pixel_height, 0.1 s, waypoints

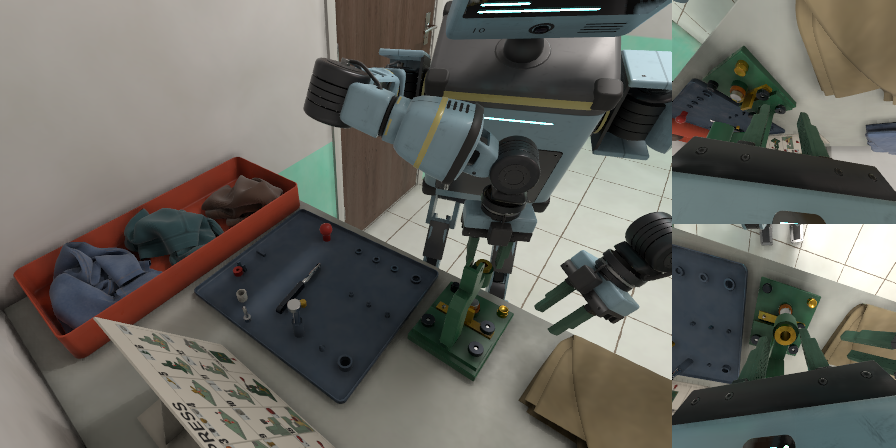R 258 517 501, -1 100 1, 98 1 -19, 42. L 360 577 409, -57 82 -4, 7 0 -100, 40. Base. Camera 701, -3 64 77, 100 5 0

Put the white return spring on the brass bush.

R473253195500499500495 L549316124 B500500500
